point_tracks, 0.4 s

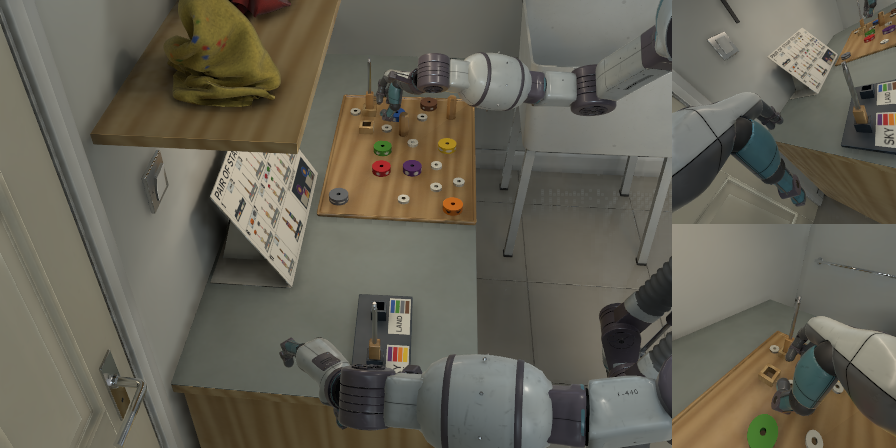R 126 -319 2034, -37 66 65, -13 -73 67, 20, tips 24 30 133, 25 87 135, 9 54 92. L -30 289 1287, -11 58 80, 58 70 -42, 119, tips 22 14 152, 30 -130 154, 6 -130 154. Base. Camera 1225, -4 -74 -67
0: (398.7, 75.0, 1.956)
1: (381.4, 113.6, 2.021)
2: (378.9, 104.6, 2.047)
3: (0.024, 0.030, 0.133)
4: (0.025, 0.087, 0.135)
5: (0.009, 0.054, 0.092)
10: (324.8, 356.6, 1.190)
11: (340.8, 417.9, 1.258)
12: (295.9, 355.8, 1.316)
13: (0.022, 0.014, 0.152)
14: (0.030, -0.130, 0.154)
15: (0.006, -0.130, 0.154)
base: (0.000, 0.000, 0.000)

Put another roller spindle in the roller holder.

0: (398.8, 63.1, 2.035)
1: (380.3, 98.7, 2.105)
2: (381.5, 90.6, 2.133)
3: (0.024, 0.029, 0.133)
10: (324.7, 356.5, 1.190)
11: (340.8, 417.8, 1.258)
12: (295.8, 355.7, 1.316)
